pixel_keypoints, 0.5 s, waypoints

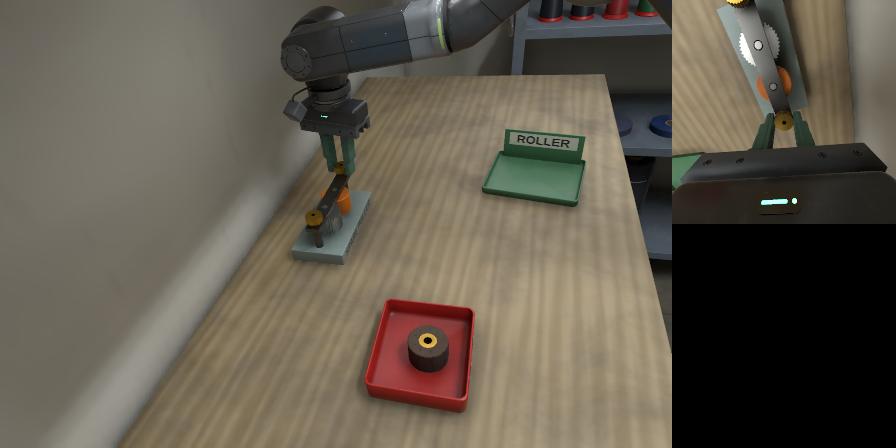R 9 -104 854, 14 78 61, -85 -22 48, 25. Base. Camera 526, -14 -78 -61

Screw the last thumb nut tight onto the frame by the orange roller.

R494317501504416504503407497
